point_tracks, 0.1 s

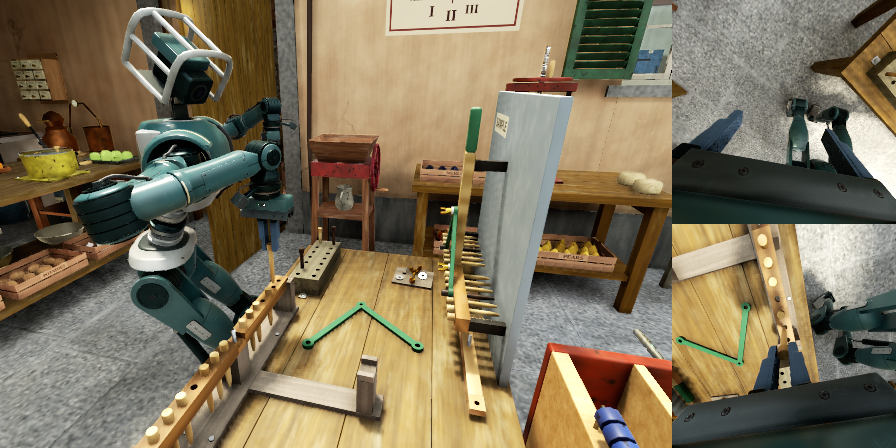R -153 49 815, 1 93 37, -97 -9 24, 14. L -244 -249 1386, 0 93 37, 23 36 -91, 110. Base. Camera 571, -1 -93 -37
0: (265.3, 194.7, 0.771)
1: (276.2, 244.7, 0.811)
2: (262.8, 243.2, 0.819)
10: (271.5, 129.3, 1.342)
11: (274.8, 163.7, 1.327)
12: (272.6, 157.3, 1.445)
base: (0.000, 0.000, 0.000)

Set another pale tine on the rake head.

0: (265.9, 197.8, 0.775)
1: (273.9, 247.1, 0.816)
2: (266.1, 246.2, 0.821)
10: (271.5, 129.3, 1.342)
11: (274.9, 163.7, 1.327)
12: (272.6, 157.3, 1.445)
